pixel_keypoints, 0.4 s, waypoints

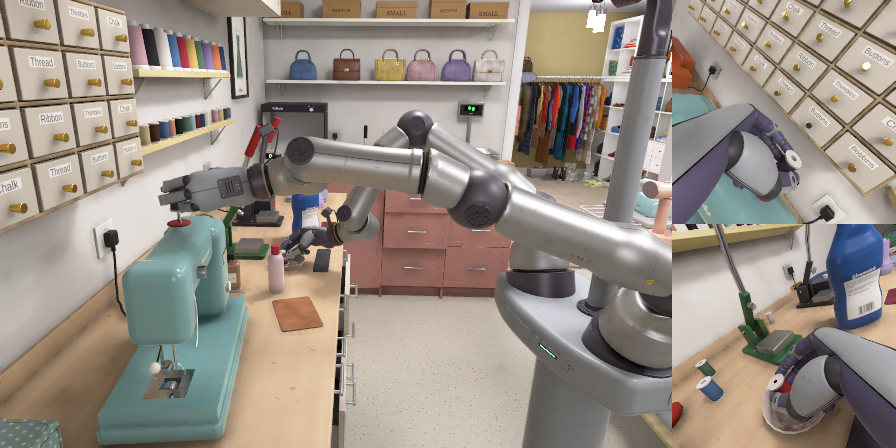R -149 87 1314, -79 60 -10, -34 -30 89, 20, tips 17 34 137, 24 71 138, 6 70 138, -11 28 73. L -291 -61 844, -78 9 62, 59 -23 78, 24, tips 16 -29 137, 24 -70 138, 5 -70 138, -11 -29 72. Camera 1302, 1 -95 -30

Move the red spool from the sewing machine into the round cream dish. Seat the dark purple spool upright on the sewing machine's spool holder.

R480508501449548506447543496t500506498i500497499m500497499r500500500 L382447508349461501335466515t501492498i500504499m500503499r500500500
